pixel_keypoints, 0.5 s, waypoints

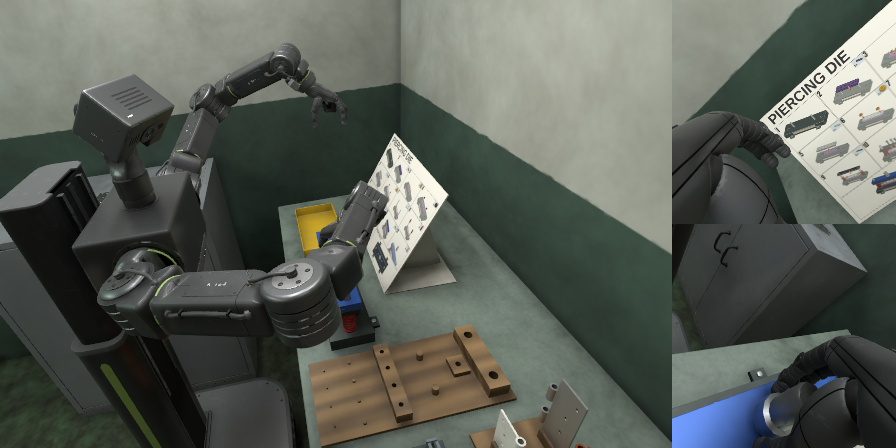R -1 80 899, 9 84 54, -69 -33 64, 33, tips 13 16 105, 20 62 106, 5 62 105, -8 34 55, -18 33 50. L -19 -291 1097, 9 84 54, -98 17 -11, 65, tips 13 0 104, 20 -78 105, 5 -78 105, -8 -34 56, -18 -33 50. Base. Camera 680, -9 -84 -54

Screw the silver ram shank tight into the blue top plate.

R493484501504551514492546489t500510498i500490499m500494499r500500500l500500500 L488283501476351500508345501t500501500i500499500m500500500r500500499l500500499
